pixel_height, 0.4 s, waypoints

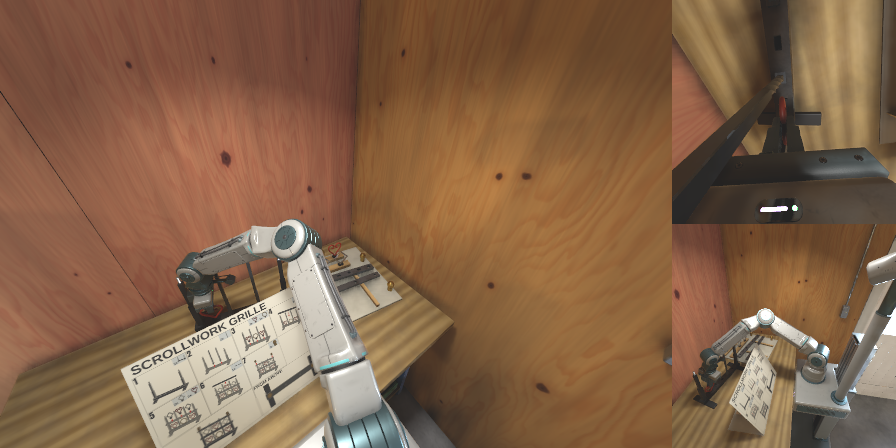R -444 676 512, -13 98 12, 36 16 -92, 7. Base. Camera 791, 0 54 84, 100 0 0

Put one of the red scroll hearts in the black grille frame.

R210307114500500500533 B500500500
